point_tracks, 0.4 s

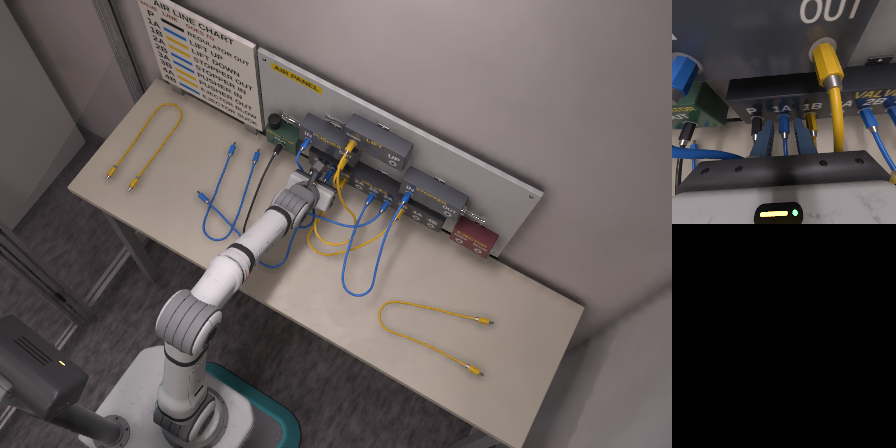R -24 -114 1738, 35 -37 86, 87 47 -16, 28. Base. Camera 2536, 4 -39 -92
0: (306.4, 192.5, 1.634)
1: (316.8, 172.0, 1.741)
2: (333.9, 181.0, 1.734)
base: (0.000, 0.000, 0.000)

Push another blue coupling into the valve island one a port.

0: (303.7, 194.8, 1.626)
1: (314.4, 174.8, 1.734)
2: (331.4, 184.0, 1.726)
